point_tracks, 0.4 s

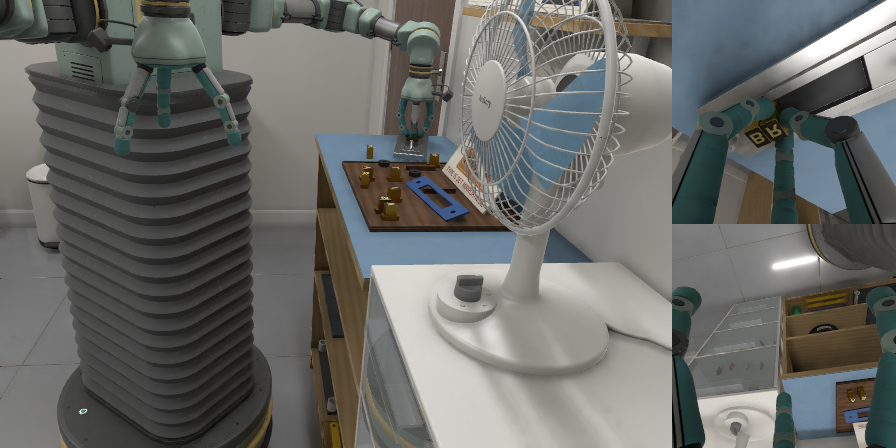R -220 -125 718, -6 91 41, 55 -31 77, 142, tips 0 -82 147, 71 41 147, -71 41 147. L 212 -250 1438, -5 90 43, -17 42 -89, 12, tips 0 5 145, 16 -8 149, -16 -9 148. Base. Camera 391, 5 -91 -41
0: (167.1, 39.0, 0.668)
1: (122.3, 143.4, 0.655)
2: (217.0, 121.9, 0.780)
3: (0.000, -0.082, 0.147)
4: (0.071, 0.041, 0.147)
5: (-0.071, 0.041, 0.147)
10: (417.4, 87.0, 1.386)
11: (412.2, 133.0, 1.424)
12: (412.7, 130.0, 1.452)
13: (0.000, 0.005, 0.145)
14: (0.016, -0.008, 0.149)
15: (-0.016, -0.009, 0.148)
base: (0.000, 0.000, 0.000)

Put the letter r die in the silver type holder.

0: (167.5, 39.1, 0.668)
1: (122.7, 143.5, 0.655)
2: (217.3, 121.9, 0.780)
10: (417.5, 87.3, 1.387)
11: (412.2, 134.1, 1.416)
12: (412.9, 129.4, 1.460)
13: (0.000, 0.018, 0.148)
14: (0.025, -0.013, 0.148)
15: (-0.025, -0.014, 0.148)
